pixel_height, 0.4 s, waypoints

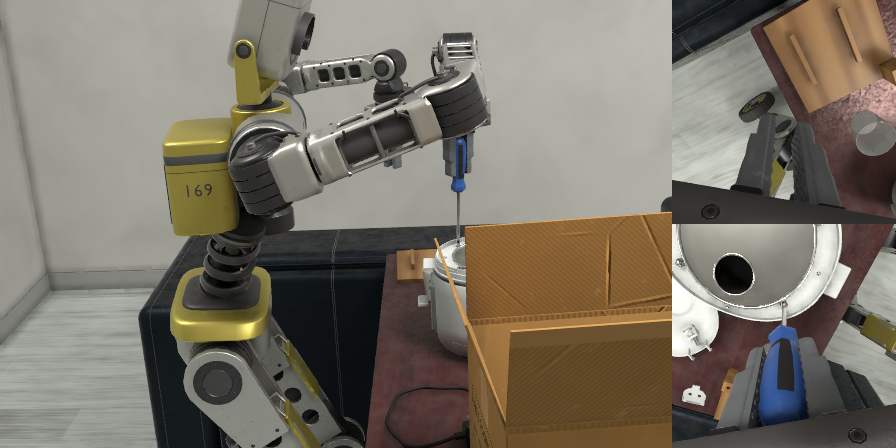R 186 495 1671, -2 100 -1, -86 -2 -51, 24. L 83 574 2014, -1 100 0, 72 0 -70, 15. Base. Camera 817, -2 33 94, 100 7 0

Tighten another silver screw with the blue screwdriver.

R457170317498604500476 L392161243 B500500500
